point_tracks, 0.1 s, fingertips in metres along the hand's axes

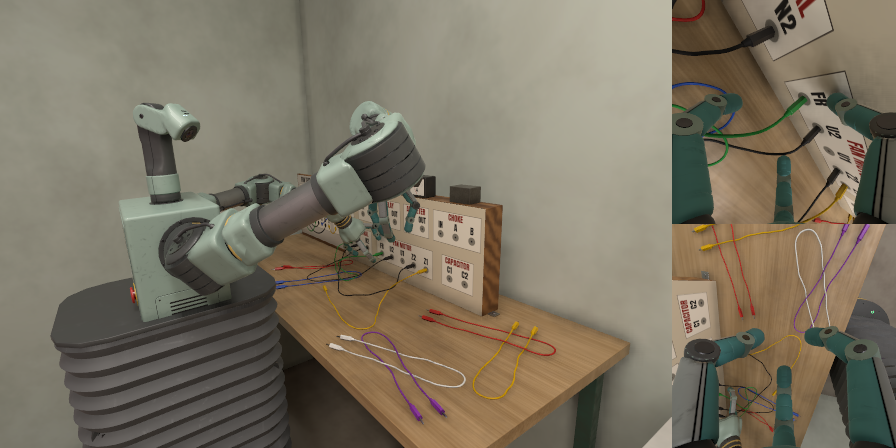R 130 14 836, 23 94 26, -96 26 -10, 49, tips 0 -32 147, 29 17 147, -28 16 147. L 115 92 1320, 56 64 52, 60 -75 27, 97, tips 0 57 146, 48 -28 147, -48 -28 147. Base. Camera 1330, -6 -97 -24
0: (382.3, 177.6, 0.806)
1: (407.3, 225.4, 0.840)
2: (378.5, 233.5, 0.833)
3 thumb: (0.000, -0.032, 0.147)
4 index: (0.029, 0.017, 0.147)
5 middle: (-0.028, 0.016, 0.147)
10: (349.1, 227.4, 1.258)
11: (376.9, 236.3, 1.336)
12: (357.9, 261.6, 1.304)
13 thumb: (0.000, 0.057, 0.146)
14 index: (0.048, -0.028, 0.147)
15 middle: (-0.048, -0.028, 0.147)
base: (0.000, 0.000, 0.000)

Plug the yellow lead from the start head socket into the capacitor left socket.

0: (365.8, 189.3, 0.854)
1: (386.6, 232.8, 0.897)
2: (370.0, 240.0, 0.884)
3 thumb: (0.000, -0.020, 0.147)
4 index: (0.018, 0.010, 0.147)
5 middle: (-0.017, 0.009, 0.147)
10: (339.2, 219.7, 1.223)
11: (365.2, 231.6, 1.311)
12: (345.2, 256.8, 1.265)
13 thumb: (0.000, 0.060, 0.146)
14 index: (0.049, -0.029, 0.146)
15 middle: (-0.048, -0.027, 0.147)
